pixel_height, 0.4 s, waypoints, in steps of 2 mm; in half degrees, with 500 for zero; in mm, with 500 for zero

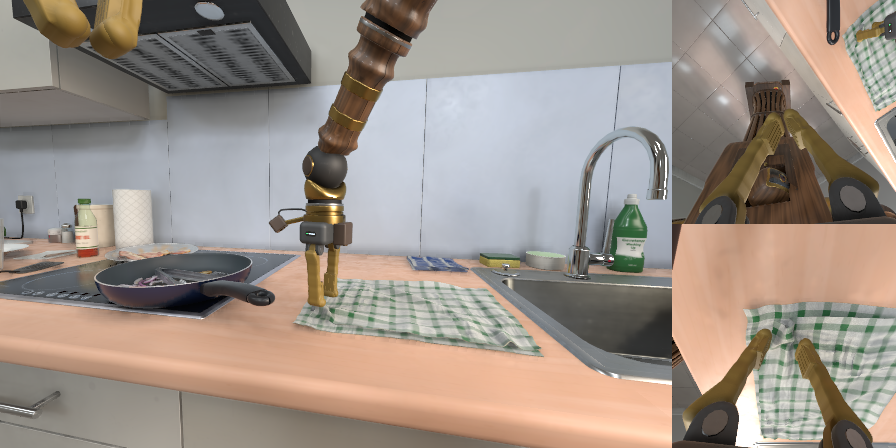R -19 157 445, -1 100 0, 43 0 90, 32. L -136 -94 155, 2 99 13, 58 -12 80, 3. Camera 1098, 0 9 100, 100 -1 0

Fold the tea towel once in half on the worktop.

R328291473500567499500 L087021596500500500503
